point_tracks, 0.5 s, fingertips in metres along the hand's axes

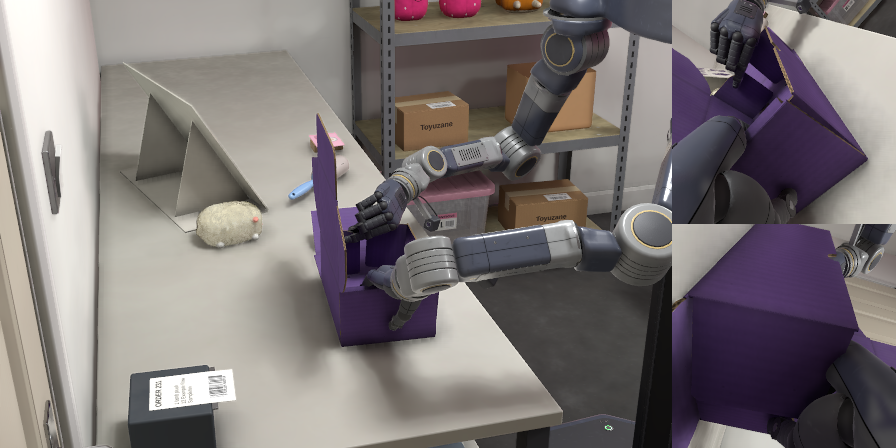R 22 24 1667, -88 47 -10, 22 22 -95, 0, tips 15 39 124, 17 51 124, 7 45 63, -10 43 56, -22 42 51. L 91 158 1474, -18 81 56, 14 58 -80, 3, tips 15 -43 119, 21 -61 124, 4 -62 124, -12 -63 121, -29 -69 109. Base. Camera 792, -3 -91 -41
0: (404.9, 205.4, 1.679)
1: (345.9, 235.1, 1.677)
2: (348.5, 237.8, 1.658)
3 thumb: (0.015, 0.039, 0.124)
4 index: (0.017, 0.051, 0.124)
5 middle: (0.007, 0.045, 0.063)
6 ring: (-0.010, 0.043, 0.056)
7 little: (-0.022, 0.042, 0.051)
10: (409.3, 262.9, 1.407)
11: (393.6, 326.7, 1.464)
12: (390.8, 317.0, 1.483)
13 thumb: (0.015, -0.043, 0.119)
14 index: (0.021, -0.061, 0.124)
15 middle: (0.004, -0.062, 0.124)
16 ring: (-0.012, -0.063, 0.121)
17 little: (-0.029, -0.069, 0.109)
base: (0.000, 0.000, 0.000)

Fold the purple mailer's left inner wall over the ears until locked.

0: (406.1, 210.4, 1.679)
1: (346.7, 239.4, 1.676)
2: (349.5, 242.1, 1.657)
3 thumb: (0.025, 0.070, 0.108)
4 index: (0.024, 0.021, 0.106)
6 ring: (-0.010, 0.044, 0.056)
7 little: (-0.021, 0.042, 0.051)
10: (408.2, 274.5, 1.417)
11: (393.9, 337.5, 1.475)
12: (390.6, 326.4, 1.495)
13 thumb: (0.016, -0.041, 0.121)
15 middle: (0.004, -0.060, 0.124)
16 ring: (-0.012, -0.061, 0.121)
17 little: (-0.028, -0.068, 0.109)
